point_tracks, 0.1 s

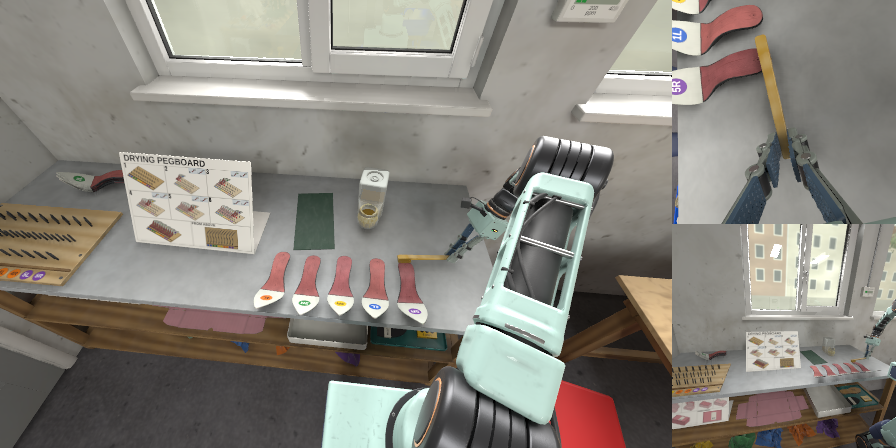R 369 97 867, -40 71 57, 1 -62 78, 13. Base. Head 6 49. Camera 757, 0 -66 -75
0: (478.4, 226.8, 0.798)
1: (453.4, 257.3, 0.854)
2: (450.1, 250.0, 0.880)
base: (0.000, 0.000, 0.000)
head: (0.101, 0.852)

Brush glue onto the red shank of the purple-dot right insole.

0: (484.8, 235.1, 0.761)
1: (456.7, 263.0, 0.830)
2: (453.9, 255.5, 0.850)
head: (0.098, 0.850)
